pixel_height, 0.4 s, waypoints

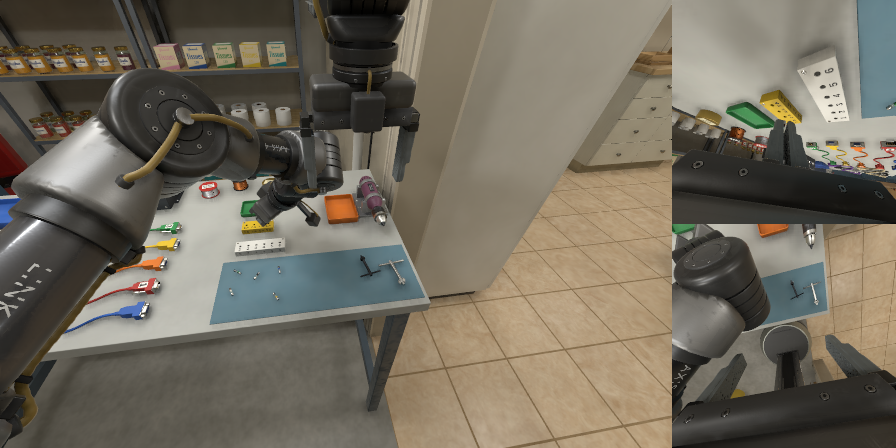R 28 194 323, 0 100 0, 99 0 14, 110. L -183 434 514, -54 77 35, -55 0 -84, 4. Camera 488, 0 66 75, 100 0 0

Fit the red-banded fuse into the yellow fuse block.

R355173294 L255216047500500500496
